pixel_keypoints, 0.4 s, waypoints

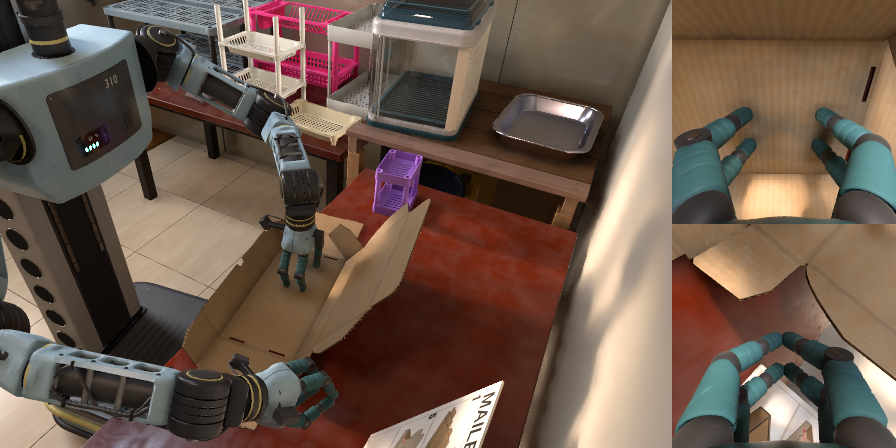R -22 259 753, 66 18 73, 41 -90 -15, 0, tips 18 -8 130, 19 5 130, -19 6 130, -19 -7 130. L -74 104 1049, -2 79 61, 35 -57 75, 61, tips 19 38 131, 19 -39 131, -19 -38 131, -19 38 131. Base. Camera 1352, 2 -79 -61

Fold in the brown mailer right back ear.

R406746561464747548469731549t500502499i500496498m500497499r500503499 L464509506471560500459588511t500498500i500503501m500499500r500500500 B500500500
